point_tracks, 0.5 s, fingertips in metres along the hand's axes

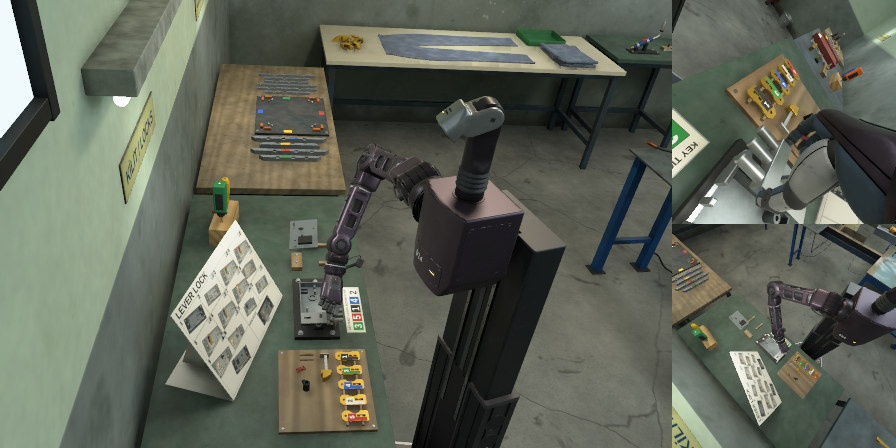R -19 259 1710, -27 79 54, 9 58 -81, 36, tips 13 6 105, 13 73 105, 5 37 53, -9 35 47, -18 35 43. Base. Camera 1270, 7 -81 -58
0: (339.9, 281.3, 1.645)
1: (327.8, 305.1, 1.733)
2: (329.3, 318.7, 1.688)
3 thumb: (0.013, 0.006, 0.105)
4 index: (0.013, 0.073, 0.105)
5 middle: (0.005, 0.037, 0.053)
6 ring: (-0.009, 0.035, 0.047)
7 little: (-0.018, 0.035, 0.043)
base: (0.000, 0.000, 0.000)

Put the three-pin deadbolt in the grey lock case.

0: (341.5, 269.7, 1.700)
1: (329.8, 295.1, 1.782)
2: (330.9, 304.5, 1.748)
3 thumb: (0.014, 0.026, 0.103)
4 index: (0.014, 0.054, 0.104)
5 middle: (0.005, 0.038, 0.053)
